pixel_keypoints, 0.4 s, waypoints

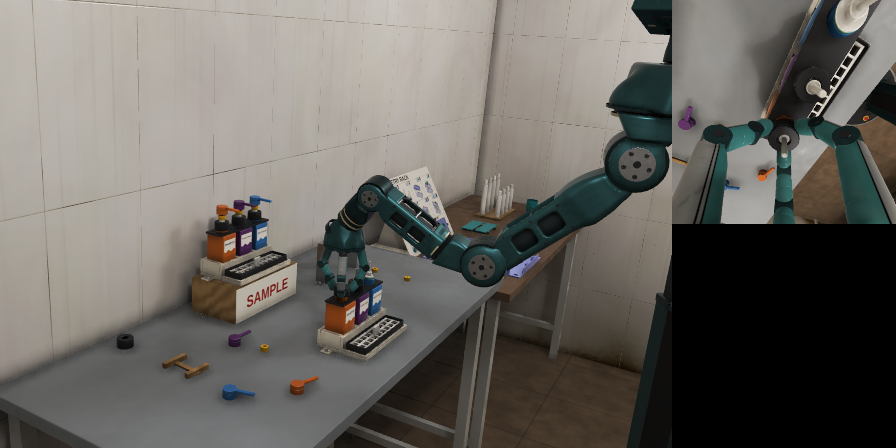R 14 143 1542, -5 96 28, 82 20 -53, 31, tips 0 -24 152, 20 12 152, -21 12 151. Base. Camera 702, 6 -96 -28

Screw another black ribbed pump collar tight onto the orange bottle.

R508516501504588502505597497t500509497i487493494m511493495
